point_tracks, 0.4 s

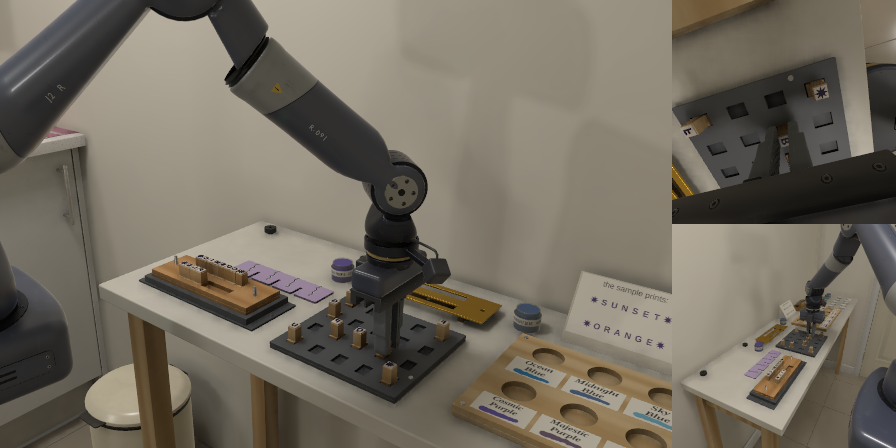R 69 158 876, -1 93 36, -61 28 -74, 13. Camera 493, 1 -93 -36
0: (389.7, 258.9, 0.833)
1: (392.8, 335.3, 0.888)
2: (379.5, 345.2, 0.864)

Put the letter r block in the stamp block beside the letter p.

0: (390.0, 243.6, 0.826)
1: (391.9, 322.4, 0.879)
2: (381.0, 330.2, 0.859)
